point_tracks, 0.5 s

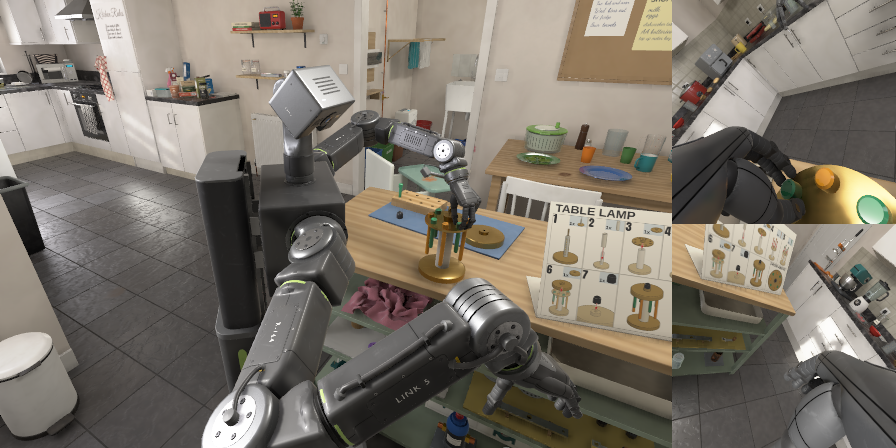R 257 245 510, 1 89 46, 99 -8 14, 81, tips 13 -10 103, 18 89 104, 3 90 105, -11 90 102, -24 88 86. L 341 -1 1024, 2 90 44, -36 -41 84, 20, tips 12 -24 104, 20 -56 105, 5 -56 106, -9 -35 47, -18 -35 43. Base. Camera 1476, -1 -89 -45
0: (543.7, 336.1, 0.455)
1: (488.0, 407.2, 0.503)
2: (555.1, 396.4, 0.517)
3: (0.013, -0.010, 0.103)
4: (0.018, 0.089, 0.104)
5: (0.003, 0.090, 0.105)
6: (-0.011, 0.090, 0.102)
7: (-0.024, 0.088, 0.086)
10: (464.3, 181.4, 0.971)
11: (454.0, 219.7, 1.041)
12: (463.1, 225.5, 1.008)
13: (0.012, -0.024, 0.104)
14: (0.020, -0.056, 0.105)
15: (0.005, -0.056, 0.106)
16: (-0.009, -0.035, 0.047)
17: (-0.018, -0.035, 0.043)
base: (0.000, 0.000, 0.000)

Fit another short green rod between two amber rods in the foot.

0: (543.6, 335.8, 0.455)
1: (488.0, 407.0, 0.503)
2: (555.1, 396.2, 0.517)
10: (465.3, 173.0, 0.962)
11: (454.4, 211.9, 1.033)
12: (464.5, 218.0, 0.997)
13: (0.013, -0.021, 0.105)
15: (0.005, -0.057, 0.106)
16: (-0.009, -0.035, 0.049)
17: (-0.018, -0.034, 0.044)
